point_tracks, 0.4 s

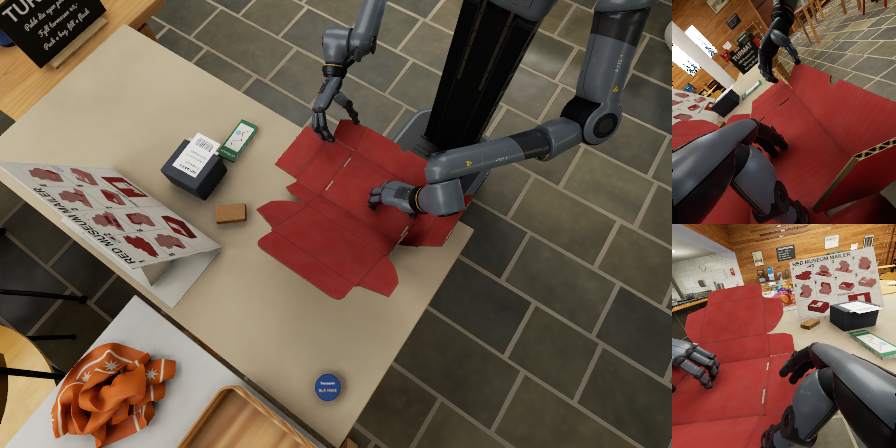R 15 -256 1122, 45 77 45, -81 57 -17, 71, tips 15 -1 123, 27 86 125, 6 87 124, -16 86 121. L 155 -49 1085, 2 36 93, 86 47 -20, 78, tips 17 3 123, 28 -92 125, 6 -91 124, -17 -93 121. Base. Camera 1821, -4 -35 -93
0: (319.7, 87.8, 1.068)
1: (353.8, 119.6, 1.130)
2: (326.9, 137.4, 1.114)
3: (0.015, -0.001, 0.123)
4: (0.027, 0.086, 0.125)
5: (0.006, 0.087, 0.124)
6: (-0.016, 0.086, 0.121)
10: (399.9, 183.9, 0.972)
11: (410.9, 213.1, 1.075)
12: (377.9, 195.8, 1.094)
13: (0.017, 0.003, 0.123)
14: (0.028, -0.092, 0.125)
15: (0.006, -0.091, 0.124)
16: (-0.017, -0.093, 0.121)
base: (0.000, 0.000, 0.000)

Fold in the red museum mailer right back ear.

0: (325.1, 102.6, 1.036)
1: (358.9, 133.1, 1.099)
2: (338.7, 150.1, 1.084)
3: (0.019, 0.017, 0.123)
4: (0.027, 0.085, 0.125)
5: (0.006, 0.086, 0.124)
10: (399.8, 186.2, 0.984)
11: (409.1, 213.2, 1.088)
12: (381.1, 198.4, 1.106)
13: (0.017, -0.003, 0.124)
15: (0.006, -0.095, 0.126)
16: (-0.017, -0.092, 0.121)
